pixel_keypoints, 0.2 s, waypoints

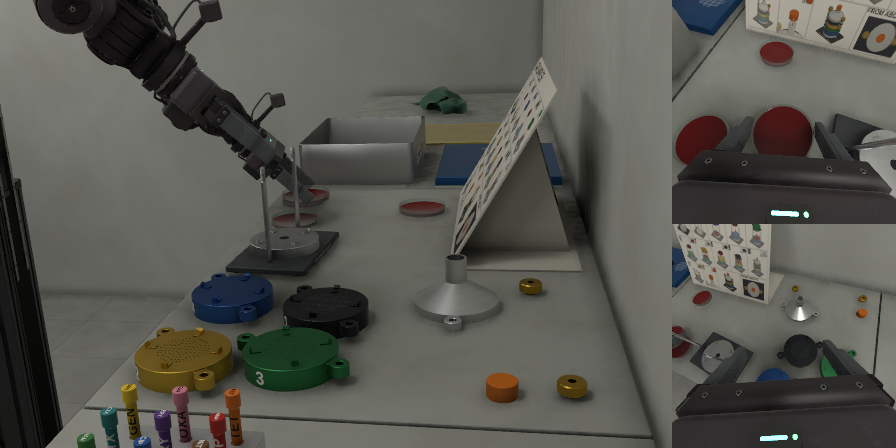R -100 -104 1017, 72 58 37, 25 28 -93, 110. L -54 -64 1471, 74 64 21, 1 30 -95, 87. Base. Camera 438, -5 -95 -30

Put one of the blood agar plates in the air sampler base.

R345283500 L398380480444460475452437473 B500499500
